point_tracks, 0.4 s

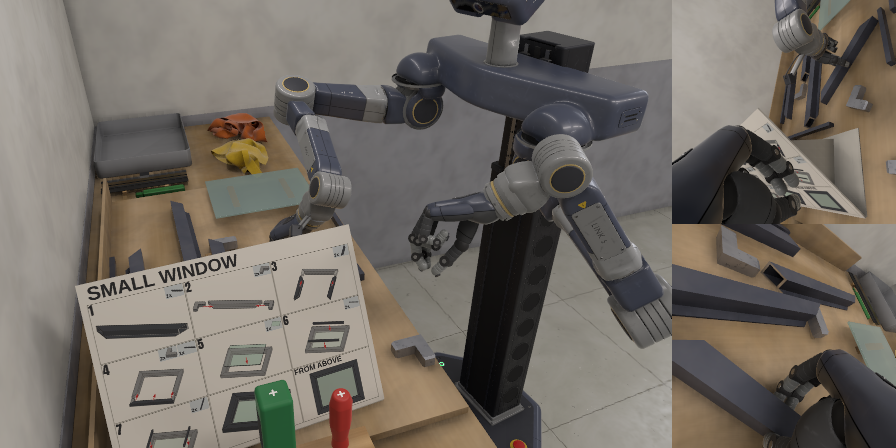R -99 88 1229, 10 81 58, -90 -18 41, 25, tips 15 23 124, 23 63 126, 6 63 125, -10 42 56, -22 42 51. L 148 63 844, -33 91 25, 81 41 -41, 5, tips 15 -37 125, 24 -57 125, 6 -57 125, -10 -41 66, -21 -39 59. Base. Camera 749, -1 -86 -51
0: (282.6, 219.1, 1.159)
1: (299.7, 264.4, 1.220)
2: (282.5, 260.2, 1.238)
3: (0.015, 0.023, 0.124)
4: (0.023, 0.063, 0.126)
5: (0.006, 0.063, 0.125)
6: (-0.010, 0.042, 0.056)
7: (-0.022, 0.042, 0.051)
10: (461.3, 191.8, 0.815)
11: (438.0, 267.0, 0.839)
12: (423.9, 260.0, 0.849)
13: (0.015, -0.037, 0.125)
14: (0.024, -0.057, 0.125)
15: (0.006, -0.057, 0.125)
16: (-0.010, -0.041, 0.066)
17: (-0.021, -0.039, 0.059)
base: (0.000, 0.000, 0.000)

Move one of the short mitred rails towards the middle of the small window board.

0: (282.7, 219.5, 1.160)
1: (301.7, 265.1, 1.219)
2: (281.1, 260.1, 1.241)
3: (0.015, 0.018, 0.124)
4: (0.023, 0.069, 0.126)
5: (0.007, 0.068, 0.125)
6: (-0.010, 0.043, 0.056)
10: (461.0, 191.9, 0.815)
11: (437.9, 267.2, 0.839)
12: (423.5, 260.0, 0.849)
13: (0.015, -0.036, 0.125)
14: (0.024, -0.056, 0.125)
15: (0.006, -0.056, 0.124)
17: (-0.021, -0.040, 0.059)
